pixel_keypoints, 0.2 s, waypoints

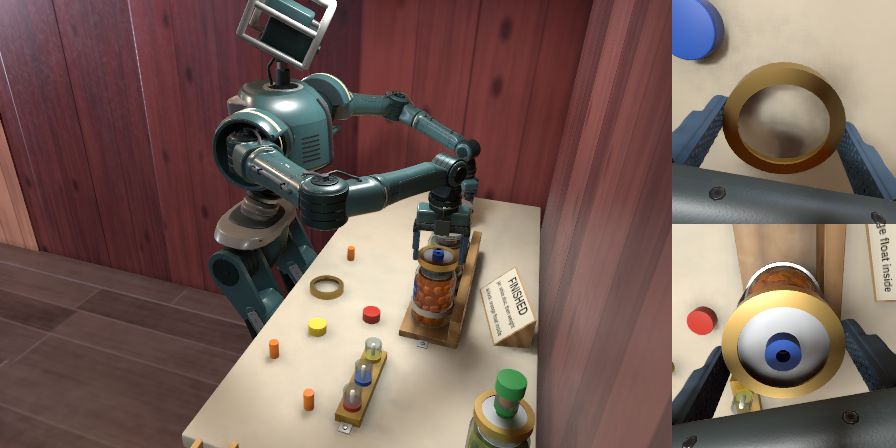R 231 72 1160, 0 88 47, 98 9 -17, 90. L 408 -46 1701, -1 88 47, -23 -46 86, 88. Base. Camera 791, 2 -88 -47

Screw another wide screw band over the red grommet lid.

R607477501582537517621559485 L627417474615460472631478478
